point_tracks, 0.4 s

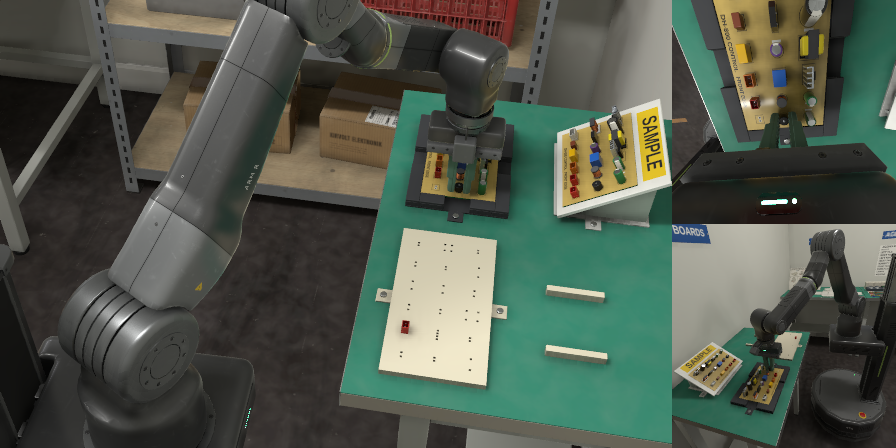R 194 -64 1428, -1 72 69, 98 13 -12, 13. Base. Camera 960, 1 -72 -69
0: (466.9, 121.1, 1.345)
1: (448.0, 181.0, 1.430)
2: (469.0, 183.6, 1.426)
base: (0.000, 0.000, 0.000)

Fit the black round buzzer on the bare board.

0: (467.1, 121.1, 1.346)
1: (443.4, 180.4, 1.432)
2: (474.0, 184.2, 1.426)
